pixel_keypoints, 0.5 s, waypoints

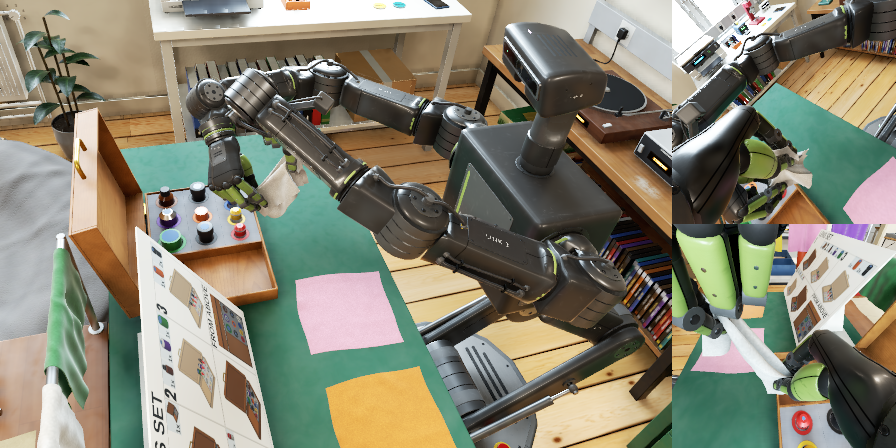R -151 -43 1064, 50 69 52, -10 64 -76, 0, tips 14 40 125, 24 49 125, 6 50 126, -10 43 56, -22 41 51. L -78 -114 1002, 10 74 67, -9 67 -73, 0, tips 13 -40 125, 23 -47 125, 6 -49 126, -10 -43 56, -22 -42 51. Base. Camera 1635, 8 -72 -69

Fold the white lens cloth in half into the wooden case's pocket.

R372399472400469484399479483t505536482i495483492m499483490r500500500l500500500 L436334498444423500444413500t506465482i495515493m498516490r500500500l500500500 B500500500
